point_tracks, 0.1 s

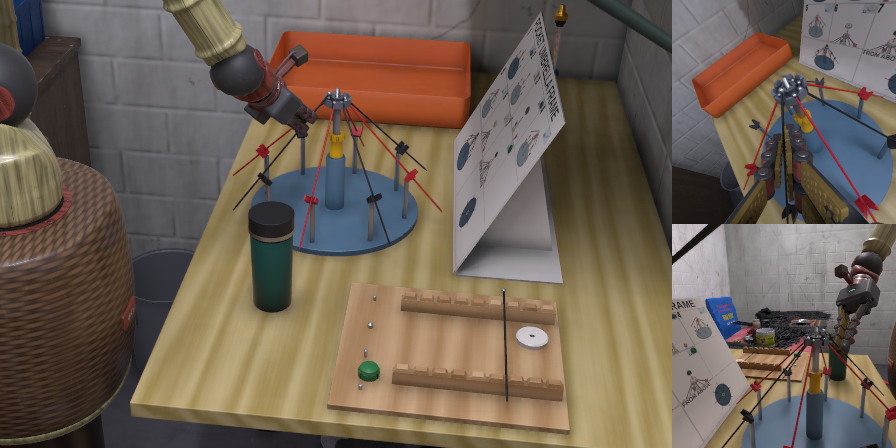R -59 -186 1767, 33 18 93, 69 62 -37, 2. Camera 1831, 2 -85 -52
0: (276.3, 99.0, 1.656)
1: (298.0, 115.3, 1.771)
2: (306.3, 122.4, 1.763)

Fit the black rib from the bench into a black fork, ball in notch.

0: (276.7, 103.9, 1.661)
1: (298.8, 120.1, 1.776)
2: (306.4, 126.5, 1.769)
